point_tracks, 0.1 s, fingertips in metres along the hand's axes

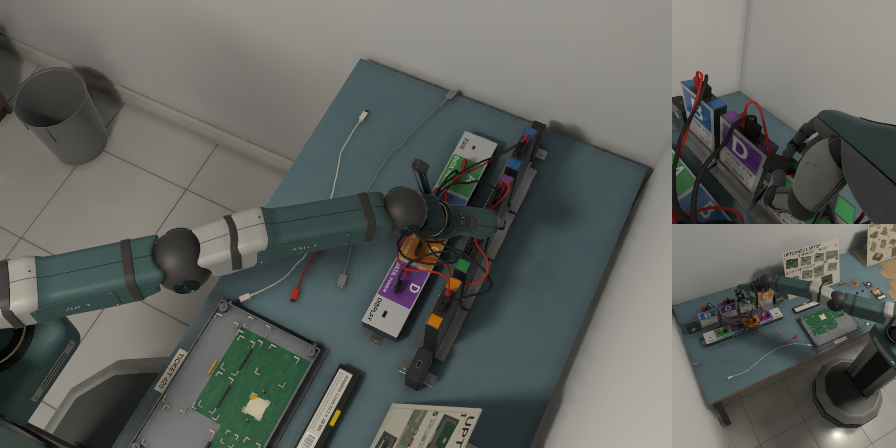R 254 -2 1411, 16 7 98, 97 17 -17, 10, tips 18 29 107, 18 63 108, 6 45 63. Base. Camera 1431, -7 -44 -89
0: (474.4, 217.1, 1.293)
1: (465.2, 220.7, 1.414)
2: (481.4, 223.4, 1.409)
3 thumb: (0.018, 0.029, 0.107)
4 index: (0.018, 0.063, 0.108)
5 middle: (0.006, 0.045, 0.063)
base: (0.000, 0.000, 0.000)

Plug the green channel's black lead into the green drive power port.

0: (475.2, 221.9, 1.299)
1: (469.2, 220.9, 1.419)
2: (483.8, 224.2, 1.414)
3 thumb: (0.017, 0.029, 0.106)
4 index: (0.019, 0.060, 0.107)
5 middle: (0.006, 0.044, 0.067)
